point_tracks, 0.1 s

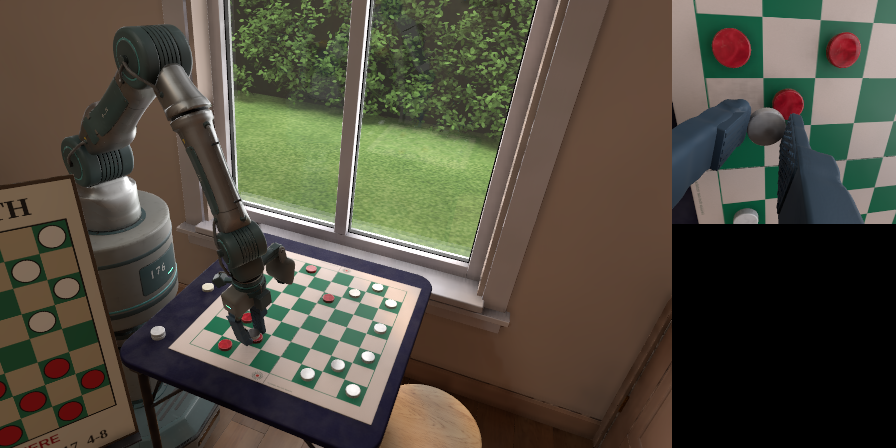R -177 234 1020, 1 79 61, 60 -50 63, 28. Base. Camera 1484, 7 -86 -50
0: (249.4, 289.8, 0.946)
1: (248.7, 334.2, 1.005)
2: (263.9, 320.3, 1.035)
base: (0.000, 0.000, 0.000)

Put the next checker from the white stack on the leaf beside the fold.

0: (273.2, 295.1, 0.948)
1: (272.4, 338.1, 1.009)
2: (284.2, 326.9, 1.033)
